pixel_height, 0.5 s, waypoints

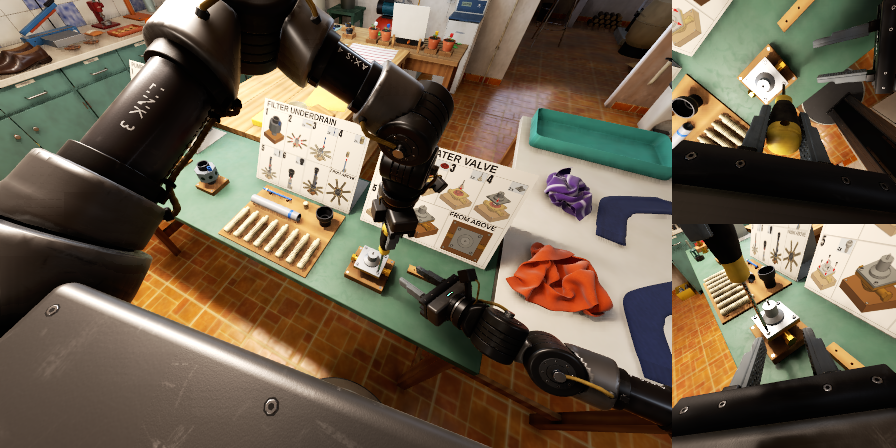R 189 572 282, -50 42 75, 83 0 55, 46. L 117 465 327, 1 100 0, 12 0 -99, 33. Base. Camera 705, 0 79 62, 100 0 0

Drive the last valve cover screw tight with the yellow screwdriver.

R412276132 L386235240500363501468 B500500500
